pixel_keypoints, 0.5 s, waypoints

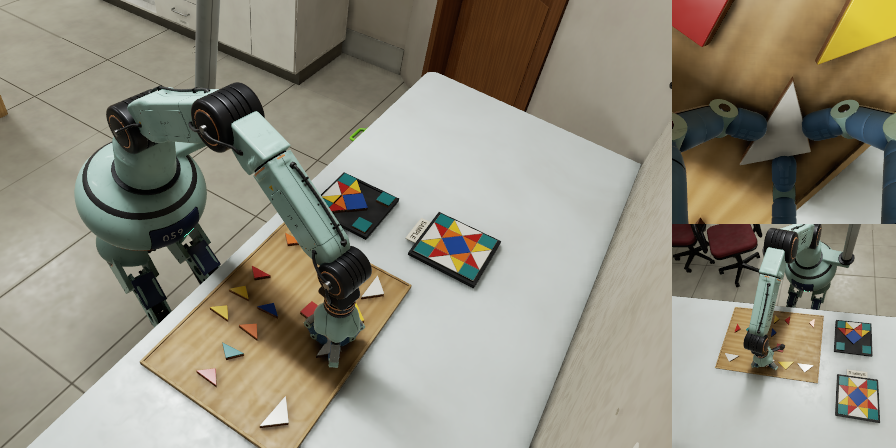R -8 260 1177, -9 69 72, 86 42 -30, 28, tips 0 -22 132, 19 11 132, -19 11 132. Base. Camera 1036, 8 -69 -72

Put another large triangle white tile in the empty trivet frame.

R503594508490642503505648512t500505497i492495495m508495495 B500500500
